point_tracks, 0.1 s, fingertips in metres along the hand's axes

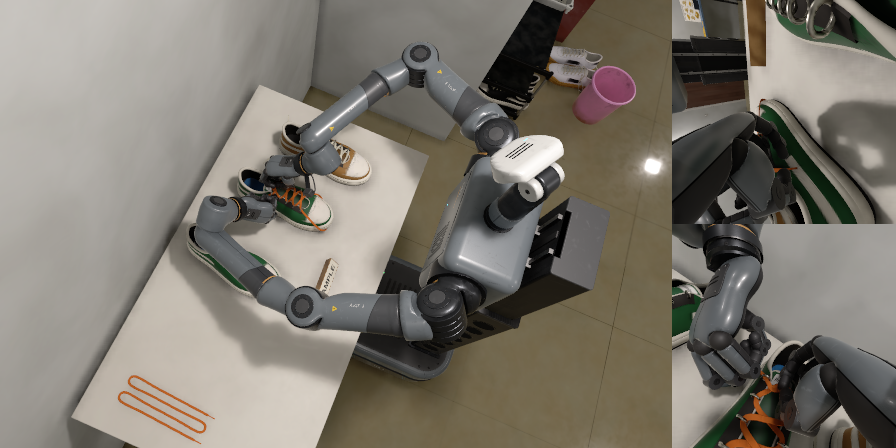R -175 -109 1478, -23 43 88, -93 -37 -6, 0, tips 17 39 107, 24 50 109, 6 44 68, -13 41 61. L -208 -69 1471, 4 -51 86, -88 -43 -21, 4, tips 17 -32 107, 25 -61 109, 6 -44 74, -13 -40 67. Base. Camera 1452, 11 -34 -93
0: (279.2, 162.5, 1.373)
1: (277.0, 186.1, 1.478)
2: (270.4, 183.5, 1.477)
3 thumb: (0.017, 0.039, 0.107)
4 index: (0.024, 0.050, 0.109)
5 middle: (0.006, 0.044, 0.068)
6 ring: (-0.013, 0.041, 0.061)
10: (254.4, 220.2, 1.368)
11: (258.1, 197.0, 1.469)
12: (265.7, 200.7, 1.474)
13 thumb: (0.017, -0.032, 0.107)
14 index: (0.025, -0.061, 0.109)
15 middle: (0.006, -0.044, 0.074)
16 ring: (-0.013, -0.040, 0.067)
base: (0.000, 0.000, 0.000)

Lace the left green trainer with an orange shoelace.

0: (279.1, 162.5, 1.373)
1: (276.9, 186.1, 1.479)
2: (270.3, 183.5, 1.477)
3 thumb: (0.018, 0.042, 0.106)
4 index: (0.024, 0.048, 0.107)
5 middle: (0.006, 0.044, 0.069)
6 ring: (-0.013, 0.042, 0.061)
10: (254.9, 218.3, 1.376)
11: (258.5, 195.5, 1.477)
12: (266.1, 199.2, 1.482)
13 thumb: (0.017, -0.032, 0.108)
16 ring: (-0.013, -0.040, 0.066)
